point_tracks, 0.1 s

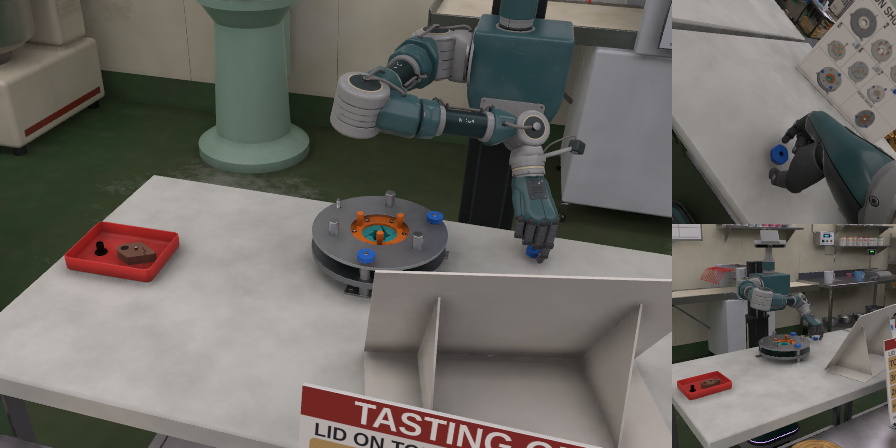R 381 45 1274, -2 85 53, 12 53 -84, 28, tips 15 17 124, 15 77 125, 7 43 74, -10 40 66, -21 39 60. Base. Camera 718, 2 -85 -52
0: (545.5, 191.9, 1.211)
1: (529.2, 239.7, 1.294)
2: (538.4, 253.6, 1.254)
3: (0.015, 0.017, 0.124)
4: (0.015, 0.077, 0.125)
5: (0.007, 0.043, 0.074)
6: (-0.010, 0.040, 0.066)
7: (-0.021, 0.039, 0.060)
base: (0.000, 0.000, 0.000)

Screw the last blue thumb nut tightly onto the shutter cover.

0: (545.6, 193.3, 1.211)
1: (529.3, 241.0, 1.295)
2: (538.5, 254.9, 1.255)
3: (0.014, 0.017, 0.124)
4: (0.015, 0.076, 0.125)
6: (-0.010, 0.040, 0.065)
